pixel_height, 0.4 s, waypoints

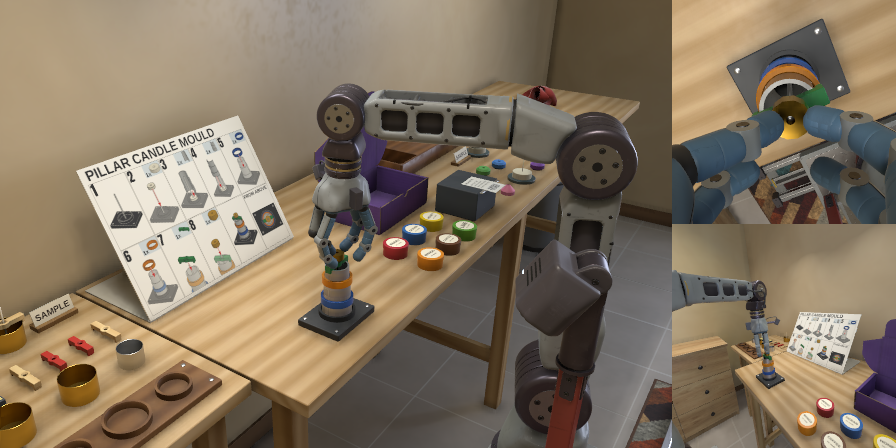R 7 547 1023, -3 100 1, 86 2 52, 11, tips 16 -7 144, 18 19 143, -18 24 146, -18 -24 147. Base. Camera 695, 0 43 90, 100 0 0

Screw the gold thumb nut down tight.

R339257137498530498489t503526483i500480494m500500500r500500500
